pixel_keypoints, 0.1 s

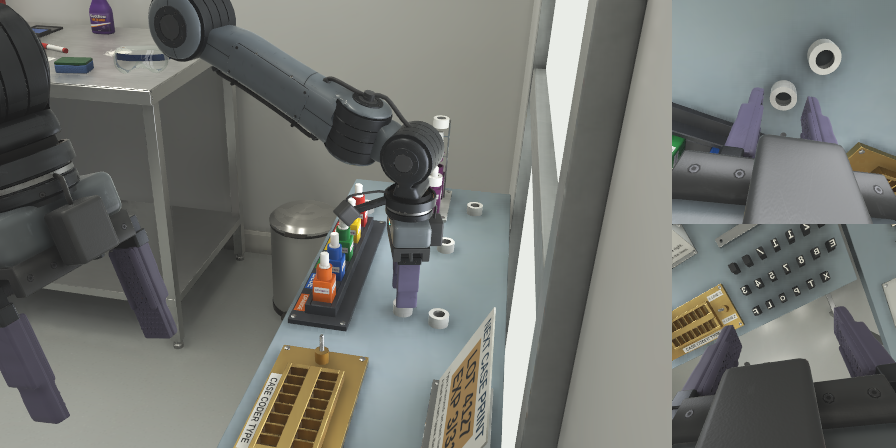R -162 95 498, 29 91 28, -49 39 -78, 94. L 98 93 1010, 0 89 46, 2 46 -89, 40. Base. Camera 586, 1 -89 -46

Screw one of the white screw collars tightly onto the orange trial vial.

L571488502 B500500500
